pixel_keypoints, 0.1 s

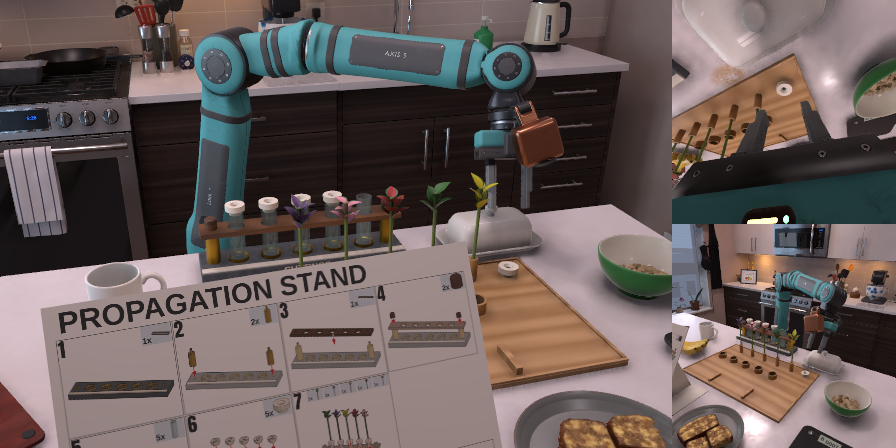R 298 -39 1159, 0 100 4, 100 0 1, 46. Camera 582, -1 -91 -42

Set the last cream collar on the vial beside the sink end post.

R671410502651514502689514501
